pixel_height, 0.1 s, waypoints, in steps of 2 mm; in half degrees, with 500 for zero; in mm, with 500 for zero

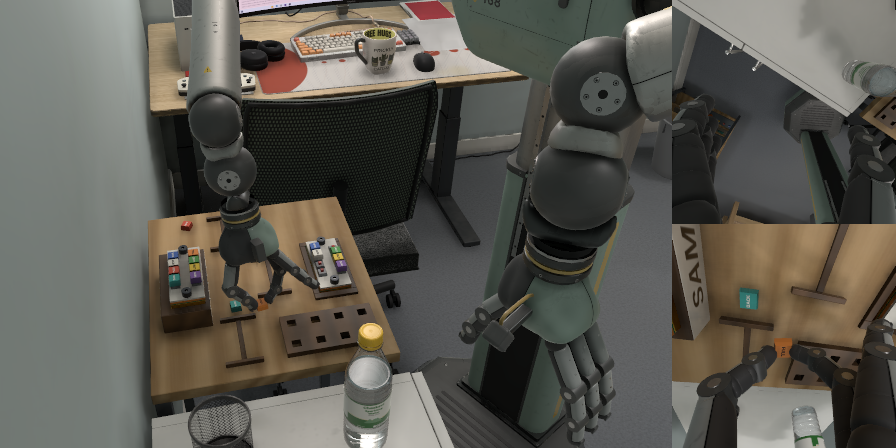R -118 761 807, 14 98 -12, 86 -6 50, 12, tips 0 -16 145, 23 87 142, 0 13 146, -23 88 141. L 200 535 458, 0 100 0, -65 0 76, 126, tips 0 76 145, 23 -74 147, 0 -74 147, -23 -74 147. Camera 1629, 0 60 80, 100 -1 0

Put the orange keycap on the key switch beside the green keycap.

R278268448499417501488t500506498i500505496m500493497r500503498 L525371547500500500500
